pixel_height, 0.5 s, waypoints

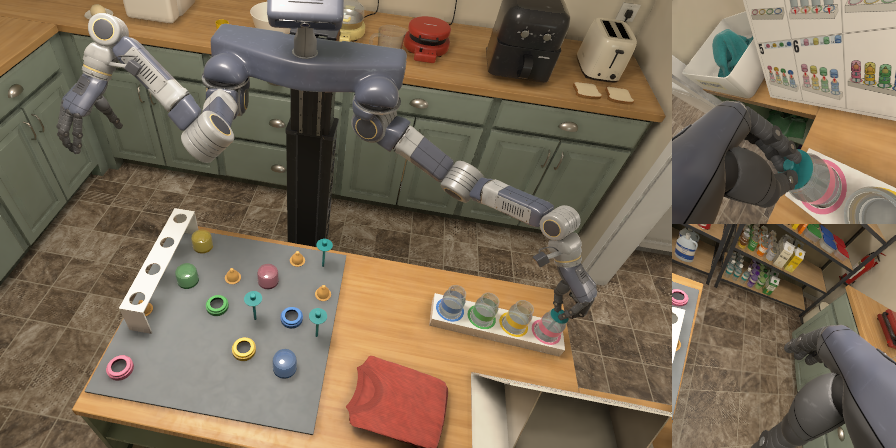R -512 708 905, 0 100 0, -57 0 -82, 96, tips 15 -12 123, 21 106 124, 4 106 125, -13 107 122, -28 104 102. L 629 977 646, -4 100 -7, -64 3 76, 2, tips 13 -37 124, 25 -54 126, 6 -54 125, -10 -43 56, -22 -42 51. Base. Camera 1113, 5 73 68, 100 -7 0

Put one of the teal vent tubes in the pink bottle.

R096135405 L561311135500501500509t500505500i501495500m500495500r500500500l500500500 B500500500
